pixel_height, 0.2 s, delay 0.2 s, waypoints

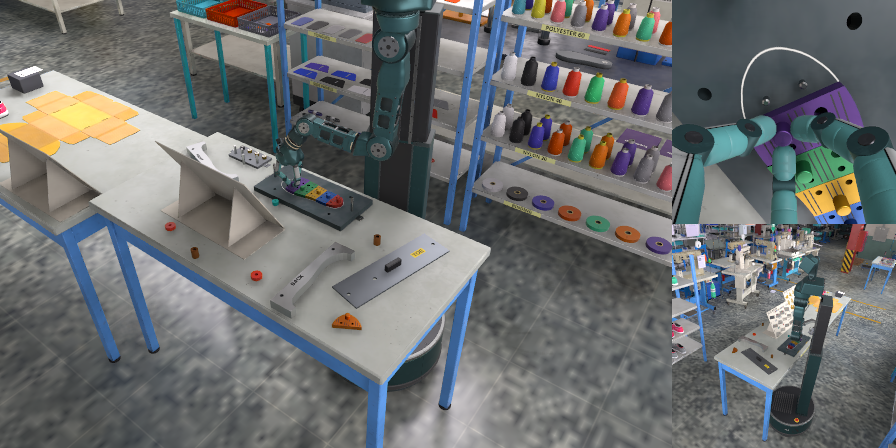R -166 1154 1707, 4 100 3, 100 -4 -4, 15, tips 0 -16 151, 13 8 152, -14 8 151. Base. Camera 1204, -1 62 78, 100 1 0

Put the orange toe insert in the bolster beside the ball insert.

R292173094501499500512t500494501i506504500m496503500 B500500500
